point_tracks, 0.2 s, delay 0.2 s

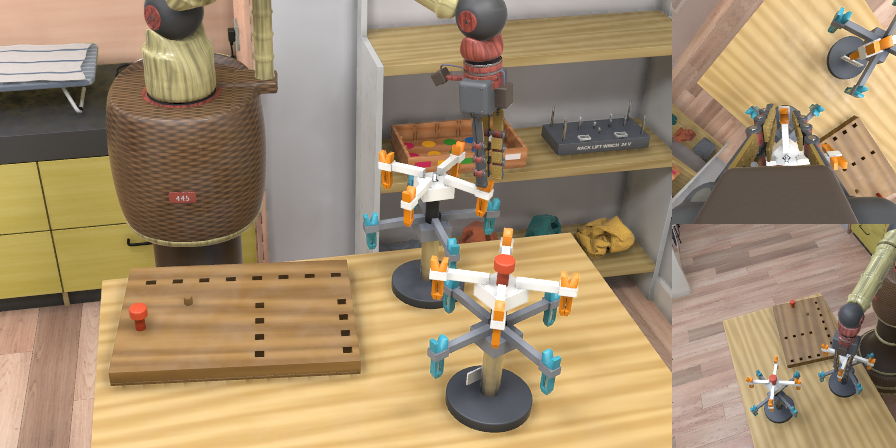R 261 -91 1580, 11 87 47, -53 45 -72, 26. Camera 1059, 0 -84 -54
0: (483.1, 106.0, 1.523)
1: (490.5, 165.1, 1.597)
2: (479.6, 176.1, 1.563)

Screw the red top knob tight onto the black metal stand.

0: (469.4, 95.4, 1.505)
1: (476.2, 155.2, 1.581)
2: (466.1, 166.4, 1.546)
